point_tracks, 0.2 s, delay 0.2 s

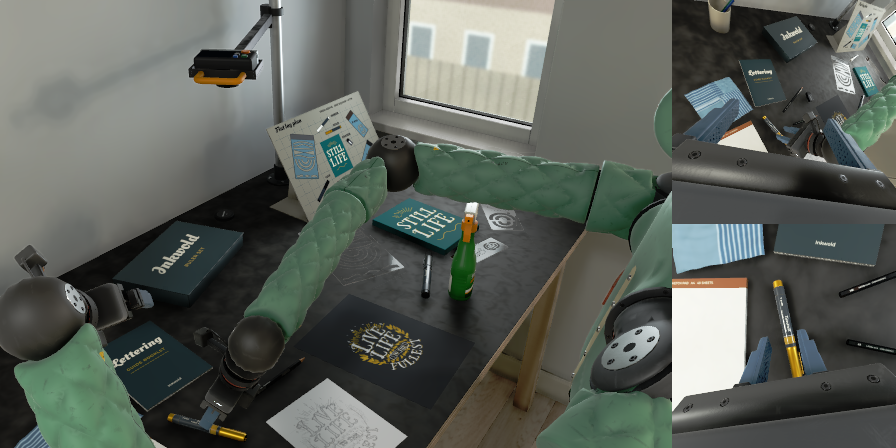R -217 333 1071, -44 70 57, 31 -47 82, 34. L -322 129 846, -5 14 99, 93 -36 10, 110. Base. Camera 882, 1 -87 -50
0: (235.8, 373.9, 1.003)
1: (204.4, 423.2, 1.048)
2: (219.2, 400.7, 1.093)
10: (70.9, 316.4, 0.727)
11: (148.6, 298.1, 0.852)
12: (58.7, 333.5, 0.839)
base: (0.000, 0.000, 0.000)

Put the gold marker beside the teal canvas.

0: (228.9, 380.4, 1.024)
1: (198.4, 428.9, 1.069)
2: (212.7, 406.4, 1.114)
10: (70.8, 316.7, 0.727)
11: (148.5, 298.2, 0.852)
12: (58.5, 333.7, 0.839)
